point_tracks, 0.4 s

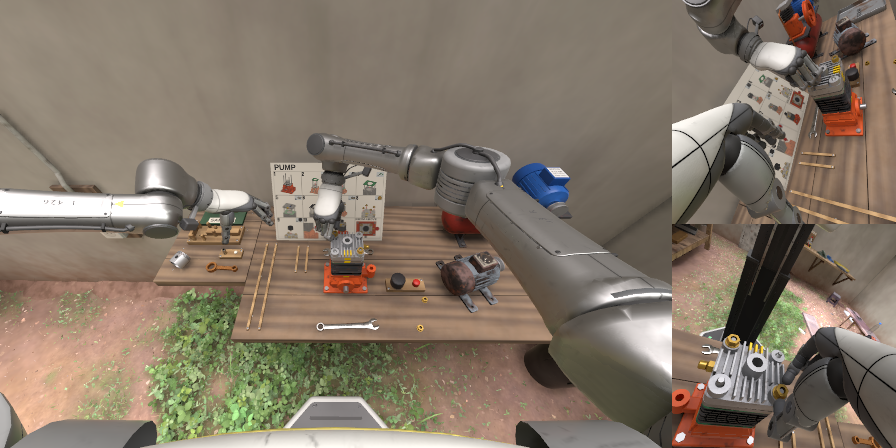R -5 27 724, 7 70 71, -35 69 -64, 11, tips 17 32 122, 18 70 124, 7 47 80, -11 44 71. L -233 17 649, 0 66 76, -79 47 -41, 104, tips 9 10 133, 25 -111 135, 7 -113 136, -11 -113 132. Base. Head 0 49. Camera 781, 0 -66 -75
0: (329.6, 201.3, 0.639)
1: (335.0, 228.5, 0.734)
2: (331.4, 235.7, 0.715)
3: (0.017, 0.032, 0.122)
4: (0.018, 0.070, 0.124)
5: (0.007, 0.047, 0.080)
6: (-0.011, 0.044, 0.071)
10: (233.3, 196.3, 0.559)
11: (224.9, 241.1, 0.624)
12: (268.2, 218.9, 0.674)
13: (0.009, 0.010, 0.133)
14: (0.025, -0.111, 0.135)
15: (0.007, -0.113, 0.136)
16: (-0.011, -0.113, 0.132)
base: (0.000, 0.000, 0.000)
head: (0.001, 0.850)

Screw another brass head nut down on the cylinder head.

0: (328.8, 201.8, 0.640)
1: (332.8, 228.9, 0.736)
2: (333.0, 236.5, 0.714)
3: (0.016, 0.032, 0.122)
10: (233.2, 196.3, 0.558)
11: (224.9, 241.0, 0.624)
12: (268.1, 218.9, 0.674)
14: (0.025, -0.112, 0.135)
